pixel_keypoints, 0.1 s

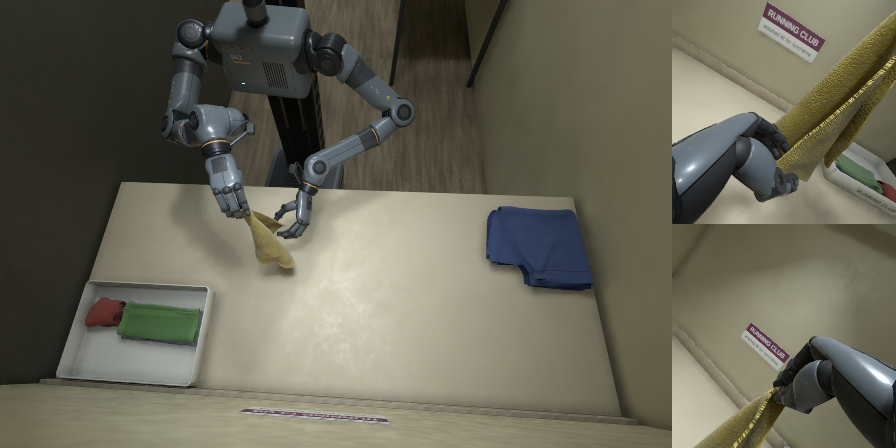R -221 -34 844, 19 80 57, 21 53 -82, 0, tips 15 36 124, 24 50 125, 6 53 126, -13 48 121. L -179 7 1109, -82 49 30, -43 -87 26, 31, tips 17 -24 123, 26 -72 124, 6 -73 124, -15 -73 121. Base. Camera 1196, -4 -39 -92

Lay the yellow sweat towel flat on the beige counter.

R389411500t505532485i498482492m500488494r500500500 L472474502439490503446515500t500503500i500499500m500500500r500500500 B500500500
